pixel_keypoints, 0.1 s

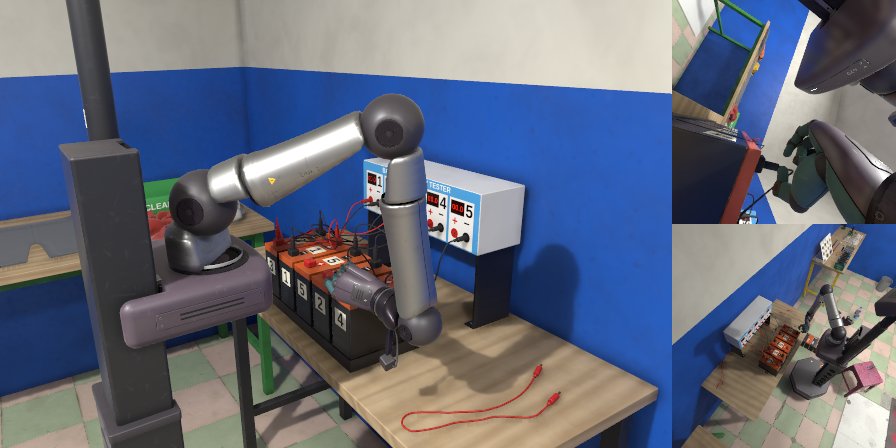R 29 118 1149, -2 -22 97, -97 -23 -7, 6, tips 16 32 106, 18 62 108, 7 44 72, -10 40 63, -22 39 56. Base. Camera 1502, -2 -95 -32

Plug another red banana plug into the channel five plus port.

R515612499520585499505580499t501499500i500502500m500500502r500500502l500500502
